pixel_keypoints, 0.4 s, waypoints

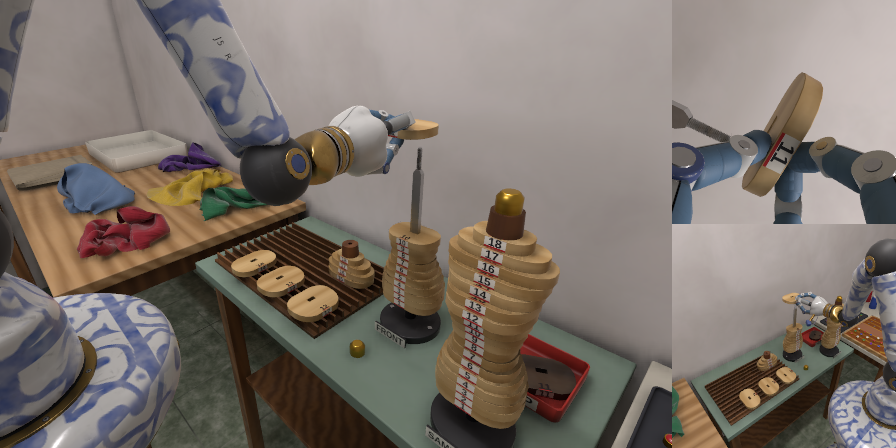R 92 -143 586, 61 -35 71, -2 -90 -43, 7, tips 0 -17 146, 5 7 142, -6 7 143. Base. Camera 1275, -4 -90 -44

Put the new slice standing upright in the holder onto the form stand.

R528397471574378471575358476t500522488i486487488m516487487 B500500500
